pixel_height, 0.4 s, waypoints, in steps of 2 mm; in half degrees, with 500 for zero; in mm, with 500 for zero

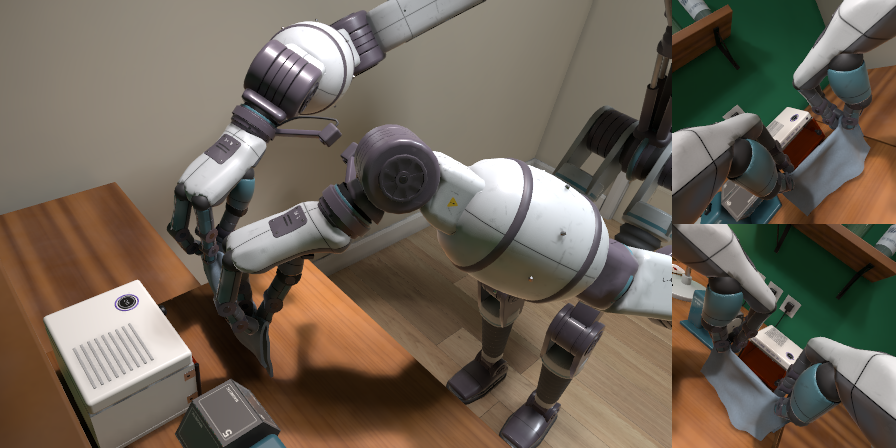R -130 495 567, -12 99 -10, -65 -16 -74, 1, tips 21 43 154, 30 64 155, 5 64 154. L -55 494 451, -14 99 -8, 94 15 31, 0, tips 21 -44 155, 31 -65 156, 6 -64 154. Camera 1377, 6 61 79, 100 -9 0

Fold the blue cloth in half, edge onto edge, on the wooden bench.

R209246441500500500499t501514496i500492497m501498499 L253311441t501485496i499510496m500503499
